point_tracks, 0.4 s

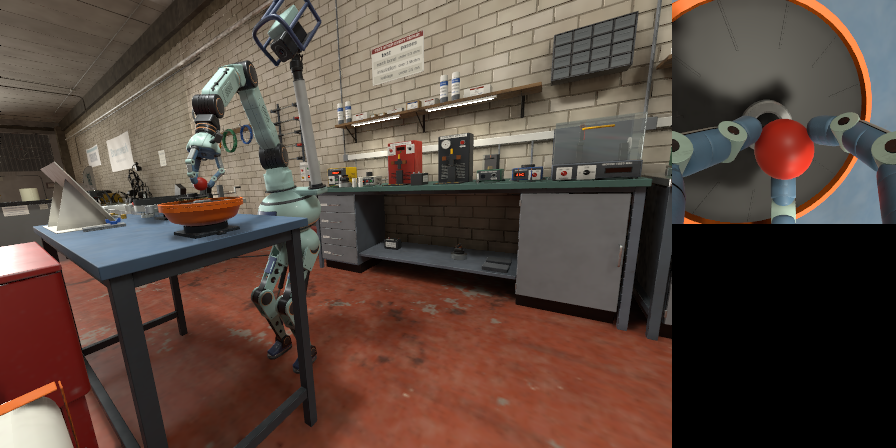R -406 -125 814, -1 98 -18, -94 -7 -33, 36, tips 0 -25 147, 22 13 146, -23 13 146. Base. Camera 1008, -7 -98 -18
0: (203.8, 144.2, 0.836)
1: (210.1, 182.5, 0.824)
2: (189.6, 180.2, 0.805)
3: (0.000, -0.025, 0.147)
4: (0.022, 0.013, 0.146)
5: (-0.023, 0.013, 0.146)
base: (0.000, 0.000, 0.000)

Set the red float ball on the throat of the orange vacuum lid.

0: (204.3, 146.1, 0.836)
1: (208.1, 184.0, 0.820)
2: (193.1, 182.5, 0.807)
3: (0.000, -0.019, 0.145)
4: (0.016, 0.009, 0.143)
5: (-0.016, 0.009, 0.143)
